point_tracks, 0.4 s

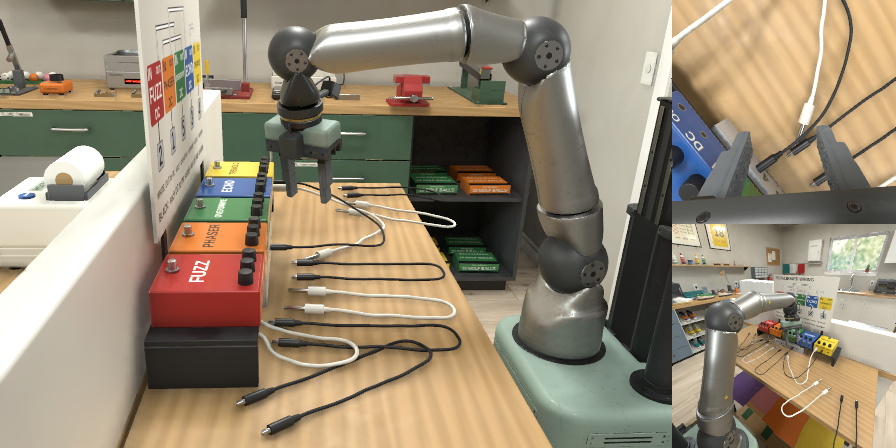R -45 -53 977, 6 85 52, 89 19 -42, 52. Camera 409, 3 -94 -35
0: (300.6, 120.9, 0.915)
1: (288.5, 186.9, 0.992)
2: (327.2, 194.1, 0.962)

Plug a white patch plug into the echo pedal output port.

0: (302.9, 123.6, 0.908)
1: (295.4, 189.6, 0.989)
2: (328.9, 200.7, 0.940)
